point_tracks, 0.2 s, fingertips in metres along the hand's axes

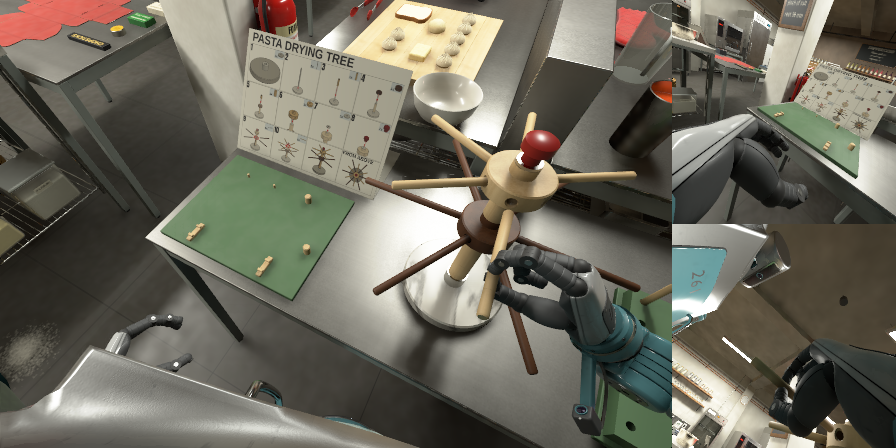R 160 46 356, -88 -30 36, -9 -65 -75, 0, tips 18 35 106, 19 56 108, 7 44 63. L -270 200 563, 76 -4 65, 49 70 -52, 54, tips 15 -12 124, 21 -81 125, 4 -81 125. Base. Camera 635, 0 -59 -81
0: (614.0, 310.1, 0.312)
1: (480.0, 270.9, 0.364)
2: (484.7, 260.5, 0.348)
3 thumb: (0.018, 0.035, 0.106)
4 index: (0.019, 0.056, 0.108)
5 middle: (0.007, 0.044, 0.063)
10: (90.8, 361.9, 0.485)
11: (183.1, 359.4, 0.544)
12: (172.8, 321.0, 0.582)
13 thumb: (0.015, -0.012, 0.124)
14 index: (0.021, -0.081, 0.125)
15 middle: (0.004, -0.081, 0.125)
base: (0.000, 0.000, 0.000)

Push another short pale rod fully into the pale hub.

0: (614.8, 305.0, 0.315)
1: (481.6, 266.8, 0.367)
2: (486.1, 256.6, 0.351)
3 thumb: (0.019, 0.041, 0.103)
4 index: (0.019, 0.049, 0.104)
10: (90.9, 361.8, 0.485)
11: (183.1, 359.3, 0.544)
12: (172.8, 320.9, 0.583)
13 thumb: (0.016, -0.012, 0.124)
